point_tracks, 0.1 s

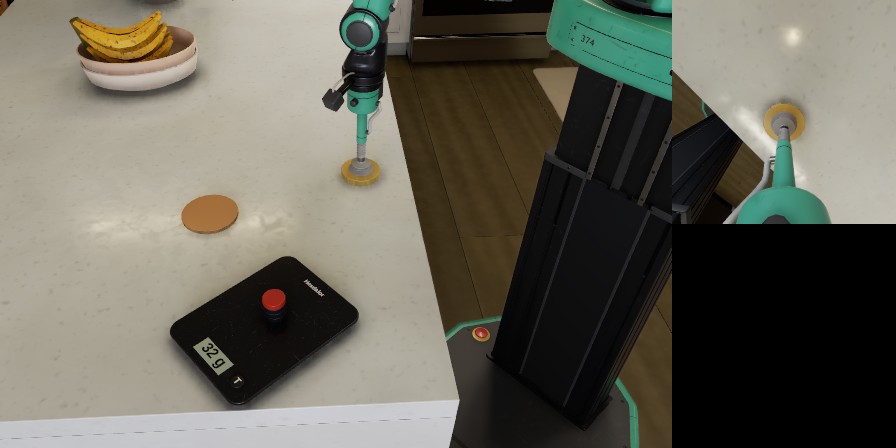R 45 -101 1116, 1 74 67, -87 -32 37, 40. Camera 685, -1 -74 -67
0: (361.3, 110.5, 1.036)
1: (374.5, 172.3, 1.105)
2: (345.3, 162.8, 1.127)

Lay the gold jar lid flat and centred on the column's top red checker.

0: (361.3, 113.1, 1.039)
1: (374.3, 174.6, 1.109)
2: (345.2, 164.9, 1.131)
